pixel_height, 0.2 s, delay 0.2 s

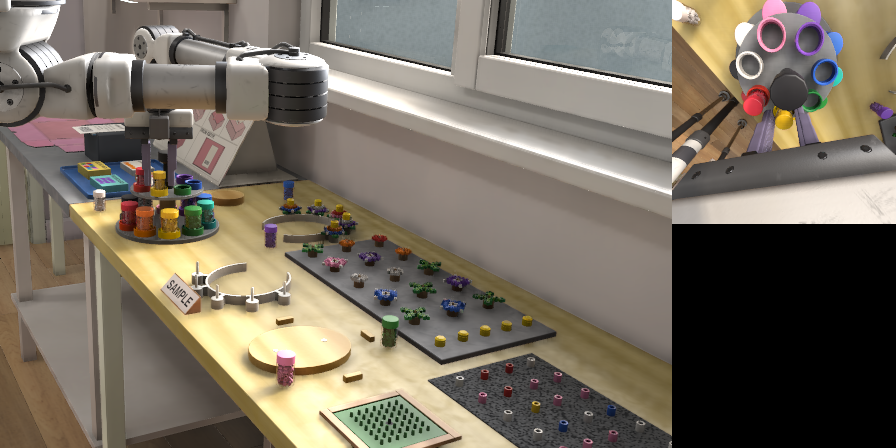R -285 383 1398, 0 100 -1, 98 1 21, 28. Base. Camera 488, 2 31 95, 100 -5 0

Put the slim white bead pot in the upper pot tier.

R158156141500497500500 B500500500
